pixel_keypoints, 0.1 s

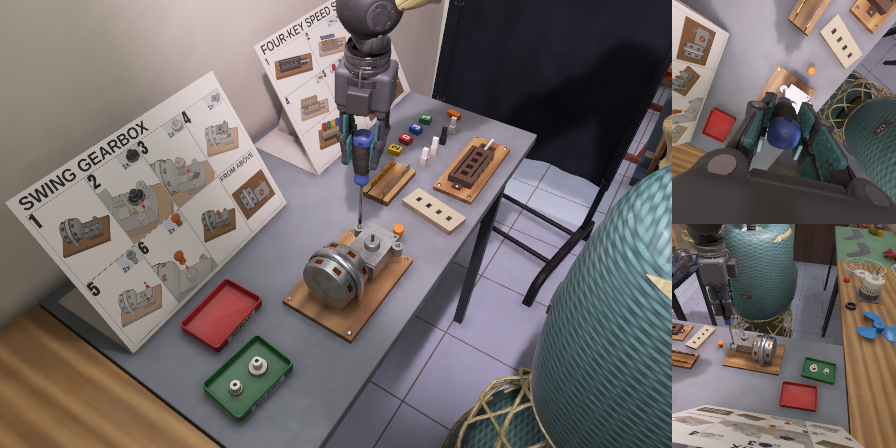R 43 -118 825, 0 69 72, 96 21 -20, 31. Camera 761, 0 -70 -72

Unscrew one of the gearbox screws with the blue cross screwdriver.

R528290505520390500532392508
